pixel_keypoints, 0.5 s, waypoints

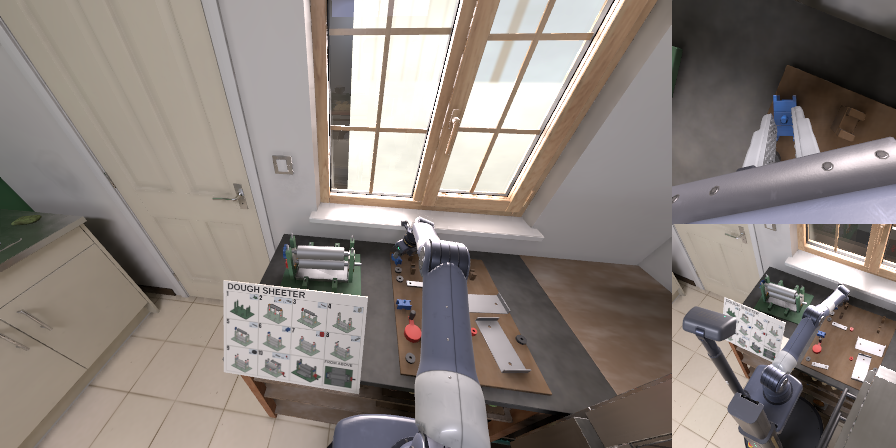R 284 141 1024, -18 57 80, 85 -32 42, 20. Base. Camera 798, 0 -79 -61

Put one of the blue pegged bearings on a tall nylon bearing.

R572526501559546505562544497 B500500500
